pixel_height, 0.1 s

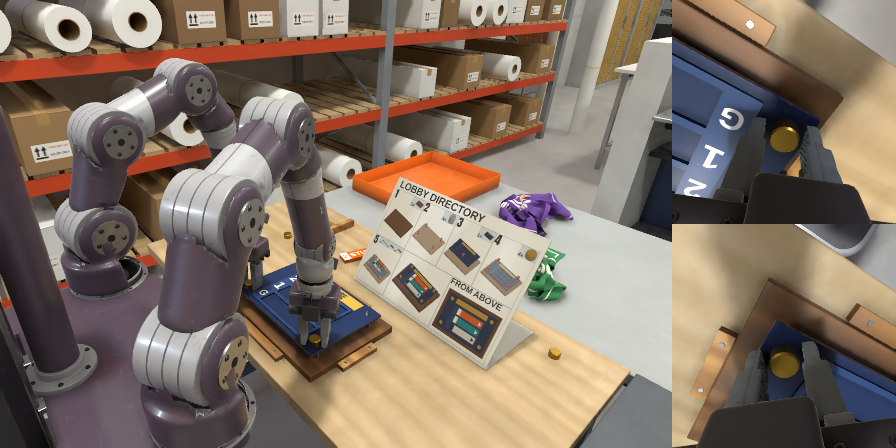R -30 648 719, 0 100 0, -99 0 16, 32. L -195 646 914, 0 100 0, -87 0 49, 32. Base. Camera 714, 1 47 88, 100 -2 0

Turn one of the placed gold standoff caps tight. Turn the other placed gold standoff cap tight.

R314336067500477500500 L249280067500477499500 B500500500
